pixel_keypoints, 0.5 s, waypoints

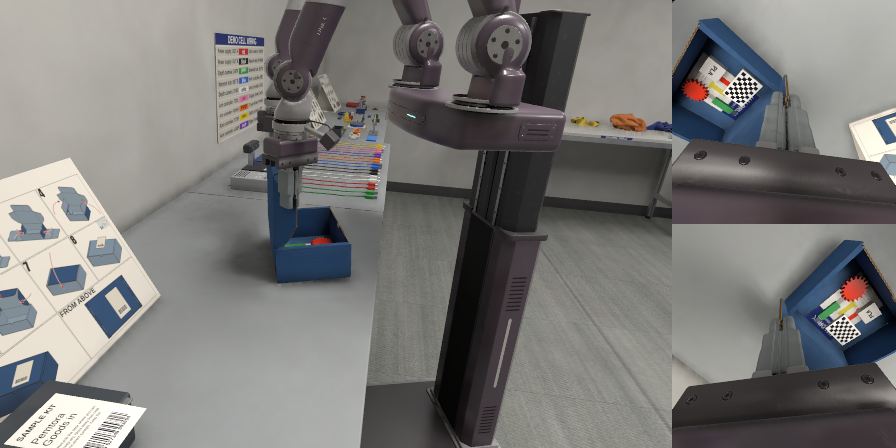R -146 -159 1157, -5 94 34, 91 18 -38, 2. L -90 -45 885, -6 93 36, -70 22 -68, 6. Base. Camera 478, 6 -93 -36

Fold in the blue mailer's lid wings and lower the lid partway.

R442332500439404499443406502 L453373500448466502456463497 B500500500
